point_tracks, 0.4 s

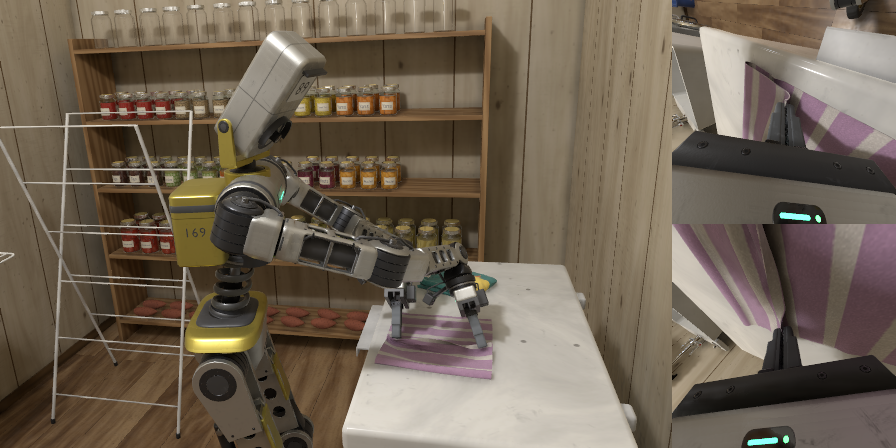R 328 268 1305, 25 90 -34, 24 29 93, 2. L 143 258 1363, -6 92 -38, 23 38 90, 2. Base. Camera 1535, -4 -95 -30
0: (463.0, 291.3, 1.347)
1: (480.3, 341.0, 1.295)
2: (480.3, 342.0, 1.316)
10: (396.4, 283.3, 1.408)
11: (396.2, 333.3, 1.373)
12: (395.0, 331.4, 1.353)
base: (0.000, 0.000, 0.000)

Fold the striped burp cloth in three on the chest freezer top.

0: (463.8, 290.0, 1.357)
1: (480.5, 338.9, 1.297)
2: (480.7, 340.7, 1.332)
10: (396.3, 284.2, 1.410)
11: (396.3, 334.6, 1.378)
12: (394.4, 331.7, 1.350)
